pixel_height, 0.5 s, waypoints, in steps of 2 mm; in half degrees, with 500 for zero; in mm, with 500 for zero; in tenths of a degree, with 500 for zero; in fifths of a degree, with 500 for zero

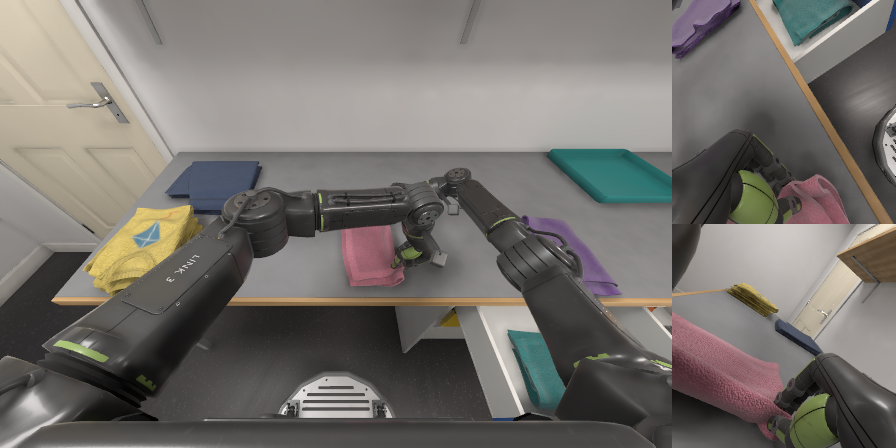R 152 515 490, -45 89 0, -88 -44 14, 3, tips 17 32 124, 22 50 125, 4 50 128, -13 47 121, -27 49 109. L 170 515 306, -43 90 0, -89 -43 -14, 4, tips 16 -28 124, 21 -47 125, 5 -46 125, -13 -48 121, -28 -49 109. Base. Head 0 49. Camera 1354, 0 75 66, 100 0 0

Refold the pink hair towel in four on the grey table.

R384214417500500498497t504541477i496474486m502484490r500500500l500500500 L400265417500499498496t505456478i497524486m501512493r500500500l500500500 B500500500 E500500
